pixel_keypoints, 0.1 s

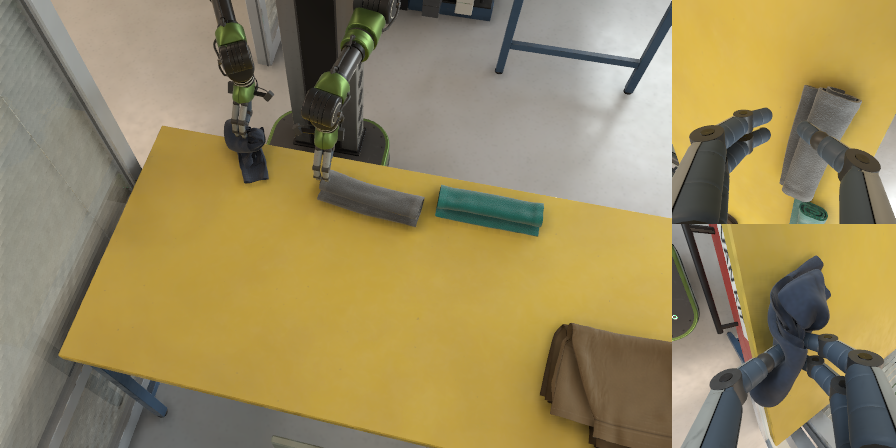R -261 -266 1813, -10 86 50, -22 47 -86, 6, tips 0 -5 145, 12 22 146, -12 14 148. L -28 -136 1648, -6 76 65, 23 -62 75, 26, tips 0 22 146, 12 -20 147, -12 -21 147. Base. Camera 2328, -3 -47 -88

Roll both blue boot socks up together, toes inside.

R404302486407359491405364496t500516491i500492498m500482493 L490360500490413498486426502t500500500i500500500m500500500 B500500500
